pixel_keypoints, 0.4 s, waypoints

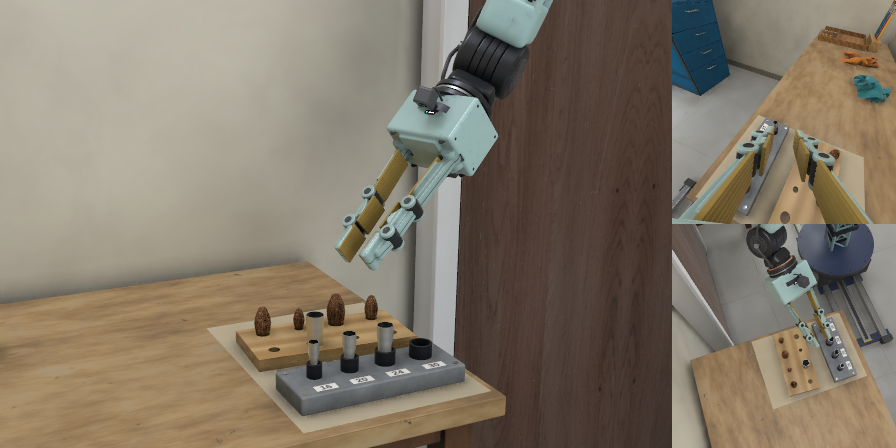R 37 28 1238, -55 77 -32, -69 -20 70, 35. Camera 1311, 1 -96 -27

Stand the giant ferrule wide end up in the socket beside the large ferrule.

R557466533515567540491551546
